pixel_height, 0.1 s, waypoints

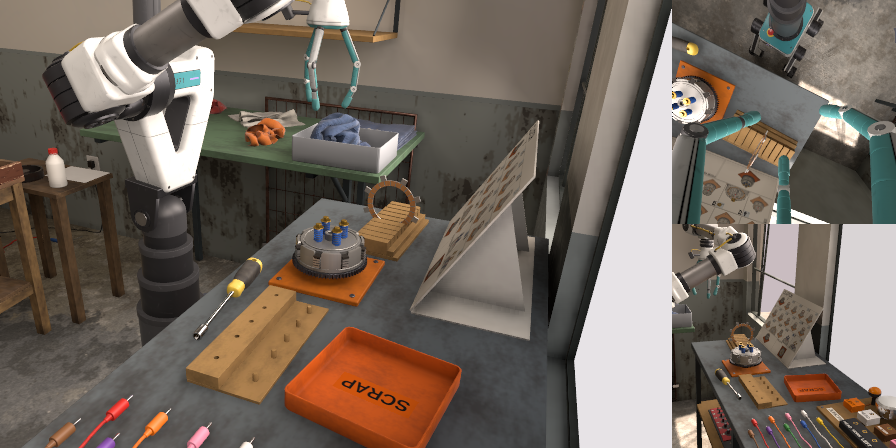R -14 202 1131, 0 100 0, 42 0 91, 80, tips 0 -41 204, 50 29 203, -36 21 205. Base. Camera 482, 2 40 92, 100 -4 0

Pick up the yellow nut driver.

R324098280500500500479t500512495i491495496m510495495
